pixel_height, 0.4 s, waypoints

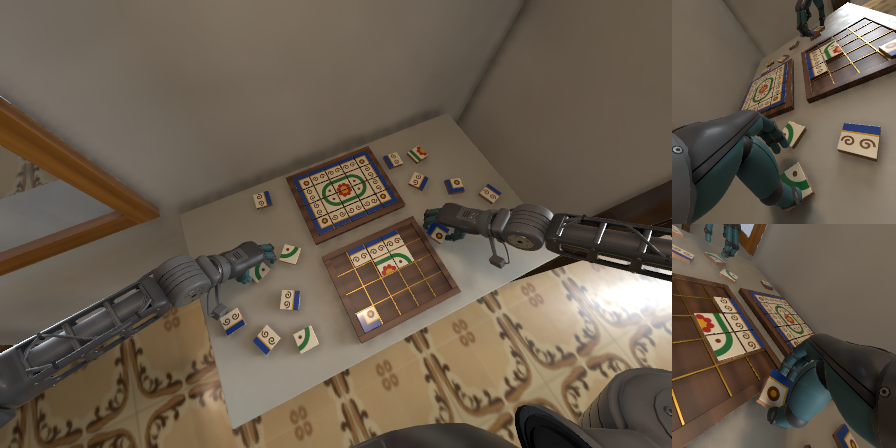R 282 669 266, -5 99 9, -80 -9 59, 46, tips 15 15 124, 23 76 125, 7 76 125, -10 42 57. L -202 676 161, -1 100 1, -67 0 -74, 59, tips 15 -10 124, 24 -84 126, 7 -84 126, -10 -40 66. Base. Head -19 67. Camera 733, 0 92 39, 100 0 0

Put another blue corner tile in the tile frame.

R427229064502521500485t500508499i499495499m500497499r500500500 L254266046500498499499t500500500i500501500m500500500r500500500 B500500500
